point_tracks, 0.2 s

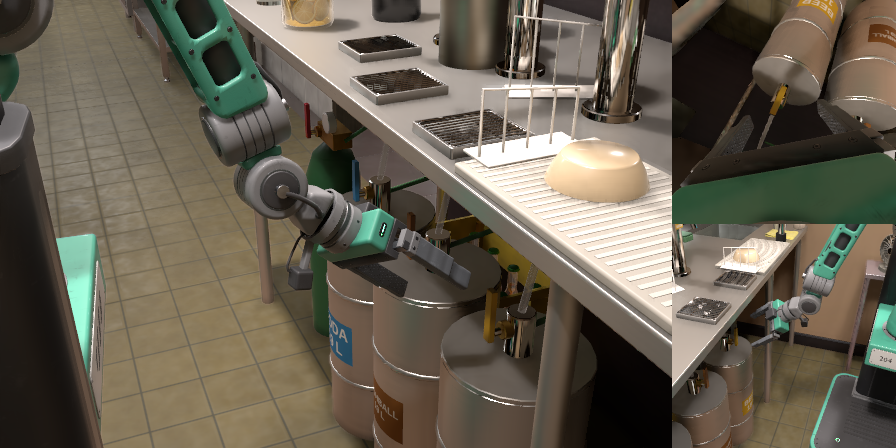R 121 76 994, 75 47 46, -58 16 80, 110. Camera 1174, -3 -89 -46
0: (359.0, 239.0, 0.939)
1: (461.6, 276.1, 0.942)
2: (394.6, 285.3, 1.046)

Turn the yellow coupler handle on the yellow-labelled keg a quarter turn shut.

0: (376.4, 250.0, 0.931)
1: (477.3, 291.7, 0.937)
2: (410.7, 284.2, 1.046)
